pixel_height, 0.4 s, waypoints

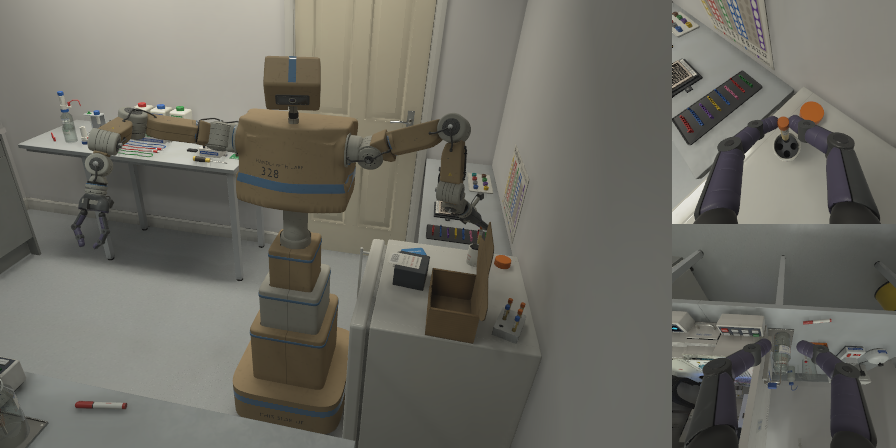R -710 758 1171, -10 87 -49, 98 1 -19, 29, tips 0 -23 146, 0 23 146. L 568 831 1480, 64 64 42, 55 0 -84, 8, tips 0 12 145, 0 -13 146. Base. Camera 991, 2 49 87, 100 -4 0

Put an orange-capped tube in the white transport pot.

R088242233t500500500i500501500 L481229145501500501492t500487494i500521491 B500500500
